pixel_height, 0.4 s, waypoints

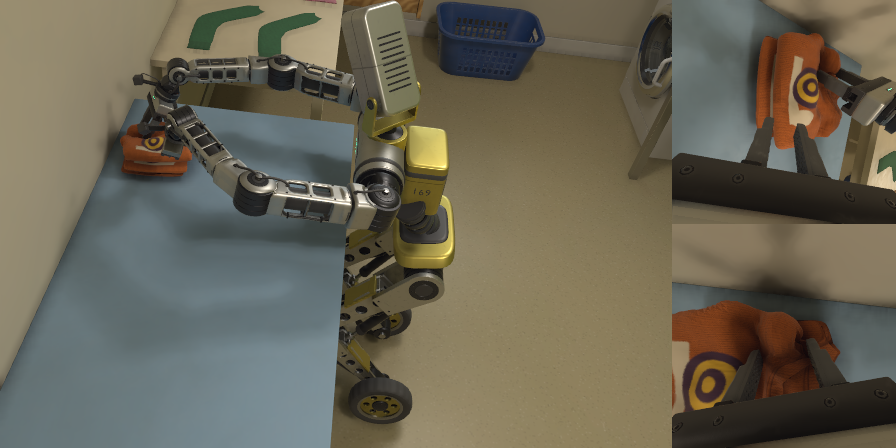R -423 1318 1682, -47 86 -20, -32 4 95, 54. L -322 1246 1524, -28 82 50, 11 -49 86, 26. Base. Camera 1368, 7 70 71, 100 -10 0

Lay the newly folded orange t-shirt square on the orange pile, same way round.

R145129050500500500500 L163153104528499490507 B500500500
